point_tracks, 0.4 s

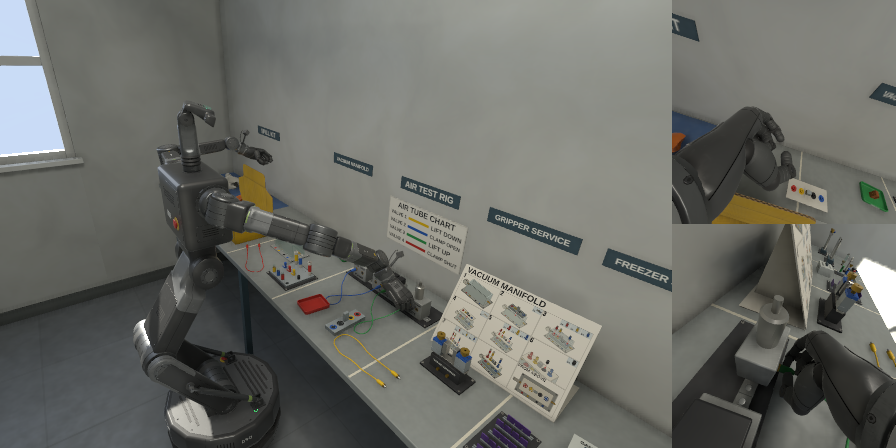R 270 323 1456, 24 79 56, 57 35 -74, 0, tips 12 39 104, 18 58 108, 7 45 62, -10 43 56, -22 42 50. L -353 -320 2010, 69 72 0, -40 38 -84, 7, tips 18 -31 107, 18 -63 108, 6 -43 74, -10 -41 66, -21 -39 60. Base. Camera 924, 3 -91 -41
0: (400.6, 284.9, 1.388)
1: (403.1, 305.3, 1.463)
2: (406.8, 308.0, 1.448)
3: (0.012, 0.039, 0.104)
4: (0.018, 0.058, 0.108)
5: (0.007, 0.045, 0.062)
6: (-0.010, 0.043, 0.056)
7: (-0.022, 0.042, 0.050)
10: (253.4, 146.8, 2.010)
11: (267.5, 163.7, 1.998)
12: (270.3, 162.4, 2.021)
13: (0.018, -0.031, 0.107)
14: (0.018, -0.063, 0.108)
15: (0.006, -0.043, 0.074)
16: (-0.010, -0.041, 0.066)
17: (-0.021, -0.039, 0.060)
base: (0.000, 0.000, 0.000)

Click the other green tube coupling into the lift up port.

0: (399.9, 283.9, 1.392)
1: (402.4, 304.0, 1.468)
2: (406.1, 306.6, 1.454)
3: (0.017, 0.051, 0.096)
4: (0.022, 0.043, 0.098)
6: (-0.011, 0.043, 0.056)
10: (253.5, 146.8, 2.011)
11: (267.5, 163.7, 1.999)
12: (270.4, 162.5, 2.022)
14: (0.017, -0.063, 0.108)
